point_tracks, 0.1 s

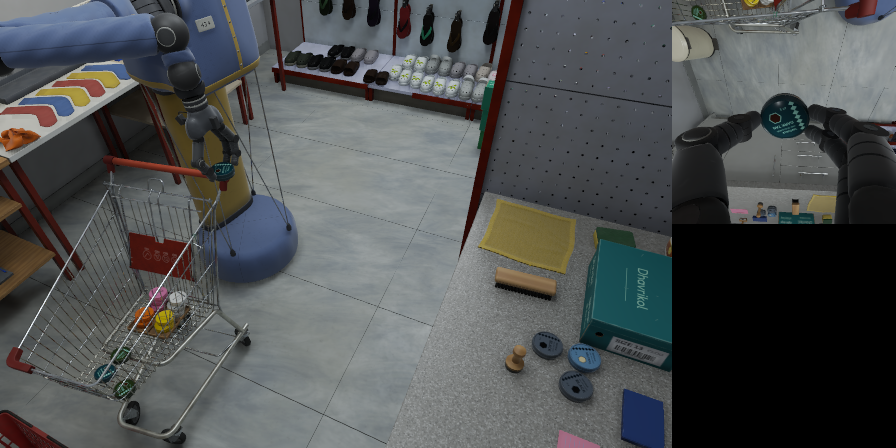R -320 -161 1278, 18 77 61, 46 -62 64, 59, tips 0 -41 176, 15 40 178, -15 40 178. Base. Camera 1893, -5 -72 -69
0: (204.3, 126.5, 1.205)
1: (210.8, 173.0, 1.253)
2: (228.3, 157.8, 1.303)
3: (0.000, -0.041, 0.176)
4: (0.015, 0.040, 0.178)
5: (-0.015, 0.040, 0.178)
base: (0.000, 0.000, 0.000)

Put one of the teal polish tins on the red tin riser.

0: (204.1, 126.4, 1.204)
1: (212.2, 171.5, 1.257)
2: (226.5, 159.1, 1.298)
3: (0.000, -0.029, 0.174)
4: (0.015, 0.030, 0.176)
5: (-0.015, 0.030, 0.176)
base: (0.038, 0.039, 0.114)
